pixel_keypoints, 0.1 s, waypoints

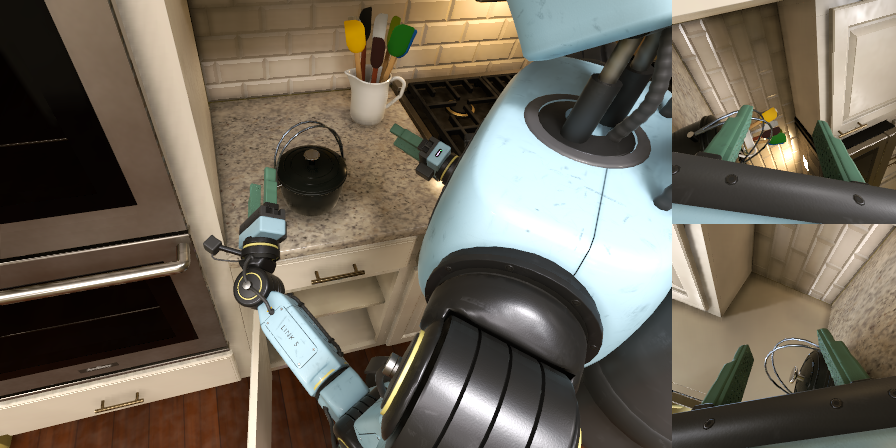R 140 -195 905, -77 -57 29, 24 17 96, 68. L -141 -79 778, -4 -93 36, 52 -33 -79, 64. Camera 1678, 6 -65 -76

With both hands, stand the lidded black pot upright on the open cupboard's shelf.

R604414501558360504562382503 L427526510436425509419452509
